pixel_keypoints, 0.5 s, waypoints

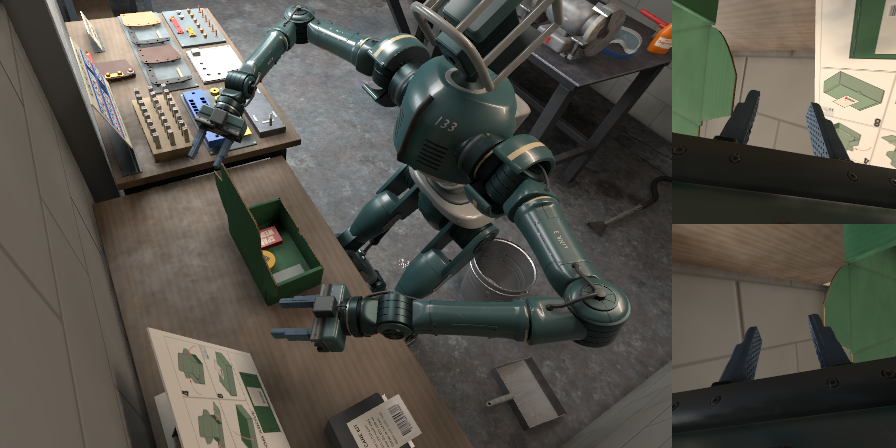R -312 -156 999, -35 91 -21, 93 36 1, 52. L -97 173 769, -94 9 33, -16 74 -66, 51. Base. Camera 1647, 13 -63 -77

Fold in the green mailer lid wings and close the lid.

R388344499351398500377414490 L507636501441665499450613498 B500500500
